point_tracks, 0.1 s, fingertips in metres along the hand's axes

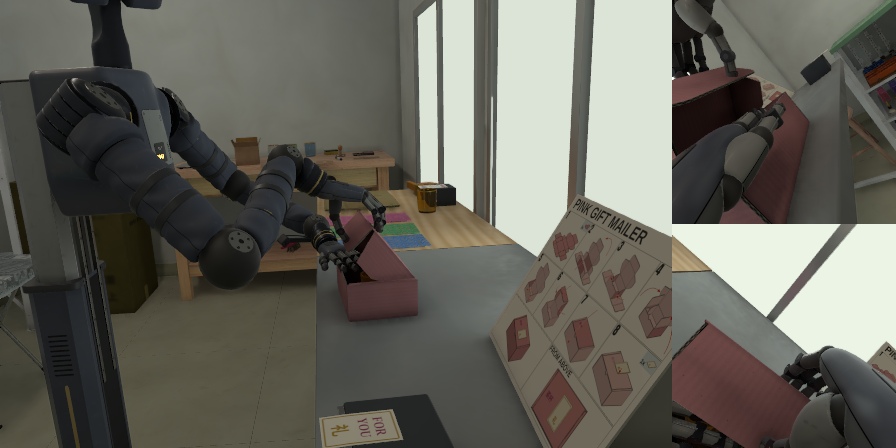R 53 15 1132, 31 92 26, 94 -34 9, 57, tips 15 12 124, 21 85 125, 4 84 125, -12 83 122, -28 85 109. L 10 154 1246, 25 92 -30, -26 36 89, 30, tips 56 -104 75, 26 -143 97, 4 -154 102, -18 -145 98, -40 -123 85. Base. Camera 442, -6 -97 -22
0: (342.5, 178.0, 1.101)
1: (342.8, 236.2, 1.129)
2: (376.1, 224.0, 1.135)
3 thumb: (0.015, 0.012, 0.124)
4 index: (0.021, 0.085, 0.125)
5 middle: (0.004, 0.084, 0.125)
6 ring: (-0.012, 0.083, 0.122)
7 little: (-0.028, 0.085, 0.109)
10: (326.7, 241.0, 1.282)
11: (336.2, 290.5, 1.268)
12: (341.9, 285.2, 1.224)
13 thumb: (0.056, -0.104, 0.075)
14 index: (0.026, -0.143, 0.097)
15 middle: (0.004, -0.154, 0.102)
16 ring: (-0.018, -0.145, 0.098)
17 little: (-0.040, -0.123, 0.085)
base: (0.000, 0.000, 0.000)

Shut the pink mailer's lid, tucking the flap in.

0: (343.7, 185.9, 1.104)
1: (351.9, 241.7, 1.134)
2: (377.0, 230.4, 1.138)
3 thumb: (0.016, 0.024, 0.123)
4 index: (0.021, 0.078, 0.125)
5 middle: (0.004, 0.082, 0.125)
6 ring: (-0.012, 0.079, 0.122)
7 little: (-0.028, 0.081, 0.109)
10: (327.0, 243.0, 1.284)
11: (336.0, 292.6, 1.270)
12: (341.6, 287.4, 1.225)
13 thumb: (0.056, -0.103, 0.075)
14 index: (0.027, -0.143, 0.097)
16 ring: (-0.018, -0.145, 0.097)
